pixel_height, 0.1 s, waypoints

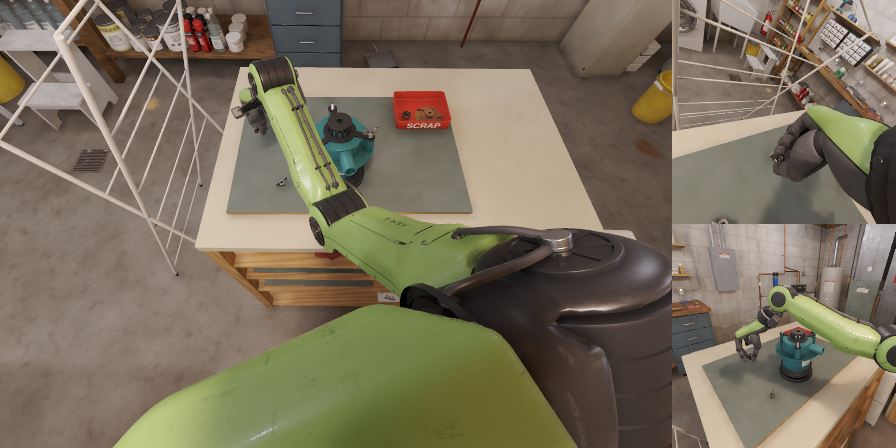R -192 531 546, -3 100 3, -59 -4 81, 9, tips 15 33 125, 23 57 126, 7 56 126, -10 43 56. Base. Head -24 63. Camera 694, 0 89 45, 100 0 0

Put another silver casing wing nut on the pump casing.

R280099229500518499491t502520493i498492497m499490495r500500500 B500500500 E503499
